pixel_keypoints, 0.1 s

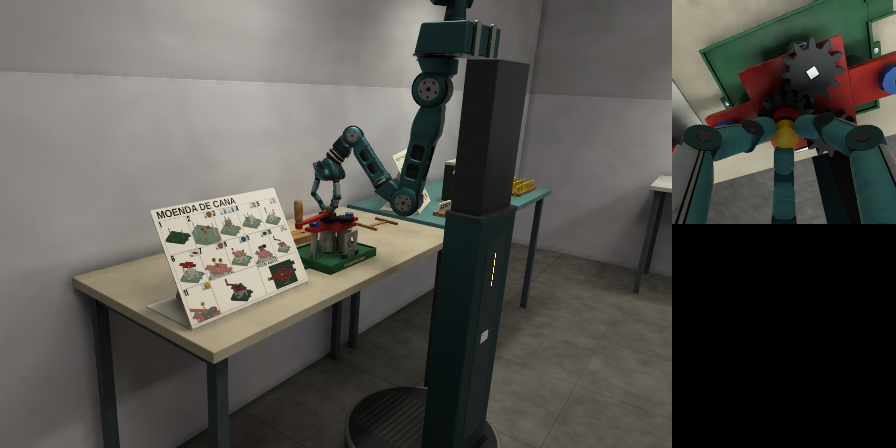R -24 -58 1658, -4 96 27, 100 3 5, 20, tips 0 -17 151, 17 10 152, -15 9 152. Base. Camera 576, 4 -96 -27

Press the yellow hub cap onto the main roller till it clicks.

R493415498483468497498469498t500498499i501501499m498501499 B500500500
